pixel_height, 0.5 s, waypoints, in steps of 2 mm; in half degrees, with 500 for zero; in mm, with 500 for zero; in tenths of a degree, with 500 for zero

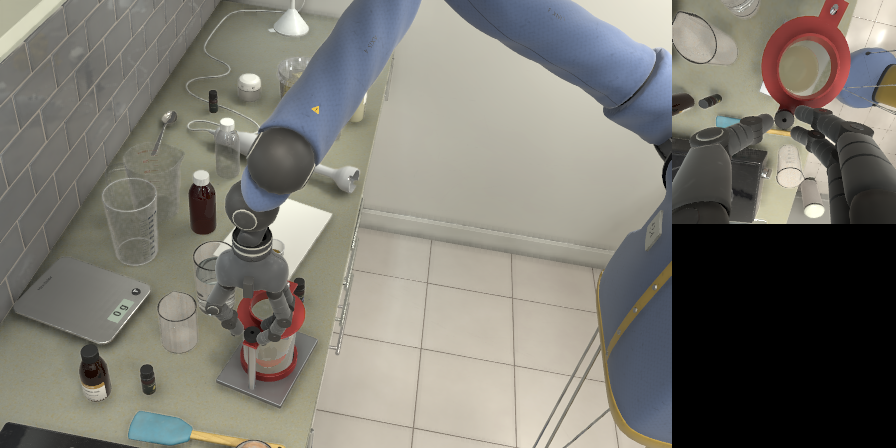R -60 935 792, 1 100 -1, 100 -1 -5, 24, tips 0 -25 176, 15 23 178, -15 20 177. Base. Camera 2022, 6 66 75, 100 -8 0

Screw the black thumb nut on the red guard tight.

R251326544500500500504t500499501i500502500m500504501 B500501500
